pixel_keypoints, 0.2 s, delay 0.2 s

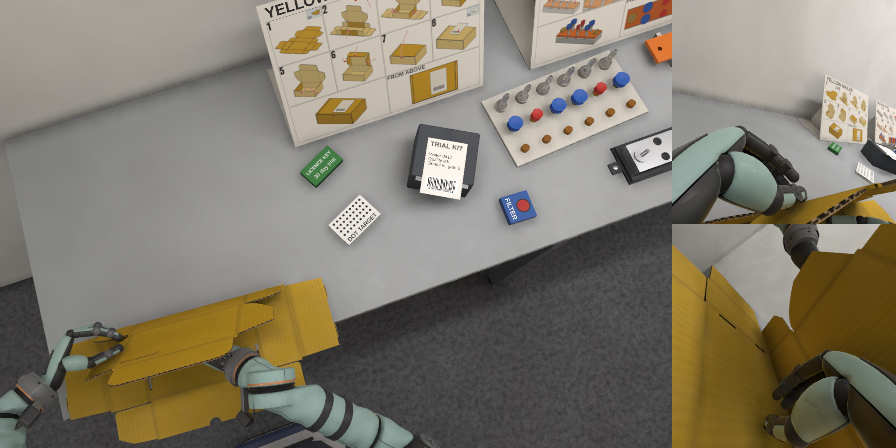R -242 219 1044, -30 -6 95, -85 -44 -29, 15, tips 12 28 103, 18 55 105, 3 55 105. L -364 196 935, 91 -9 41, 22 93 -29, 5, tips 15 -30 105, 18 -47 105, 4 -48 105. Base. Camera 1932, 0 -28 -96

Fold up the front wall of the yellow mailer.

R375704508385686511354666504t509472502i500500500m500500500 L187622525269612531265587532t497501500m500501499 B500500500
